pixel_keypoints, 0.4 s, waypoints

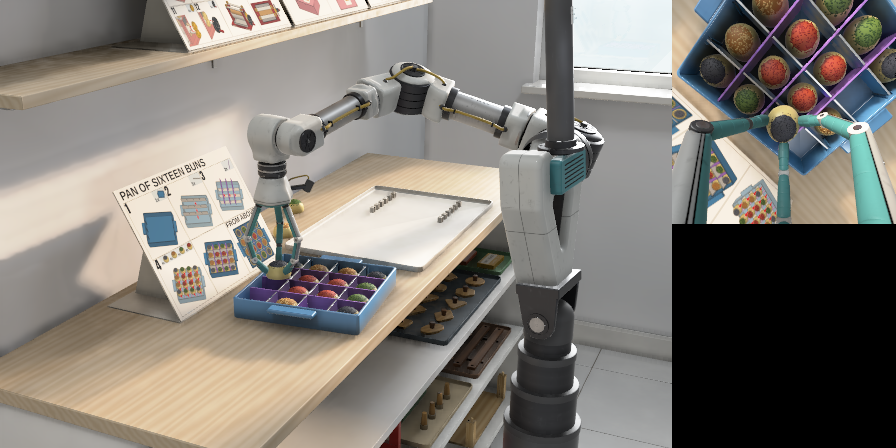R -128 91 1999, 2 95 33, -11 32 -94, 40, tips 0 -29 199, 23 14 199, -20 11 199. Base. Camera 821, 0 -95 -33

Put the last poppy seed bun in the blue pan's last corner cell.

R416497472421571469417583476t500505499i495497498m507495498 B500500500
